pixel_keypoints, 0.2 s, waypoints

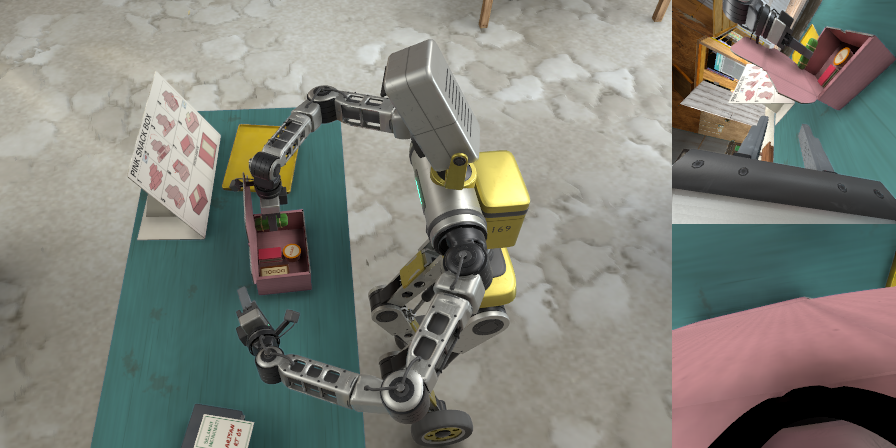R -170 -10 1701, 1 63 78, -13 -77 62, 36. L -205 176 1468, -35 -56 75, 33 67 66, 44. Base. Camera 1422, -1 -62 -78

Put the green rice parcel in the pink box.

R434467522439519523438500520 L423666511417616505398604505 B500500500
